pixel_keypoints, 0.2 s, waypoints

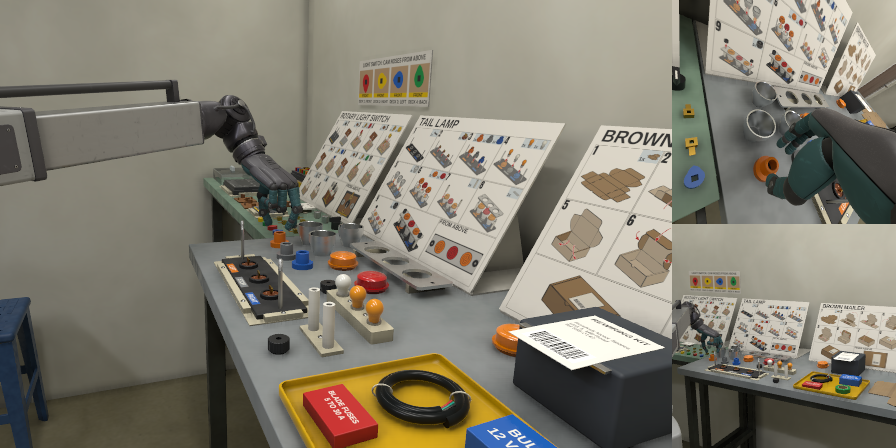R -113 -7 1015, -2 97 24, 89 13 -44, 38, tips 15 21 122, 24 74 123, 6 74 123, -8 32 78, -18 32 70. Base. Camera 282, 3 -97 -23

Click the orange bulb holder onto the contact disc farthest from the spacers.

R443409502433495499453499504t500505500i500491500m500494500r500499499l500500501 B500500500
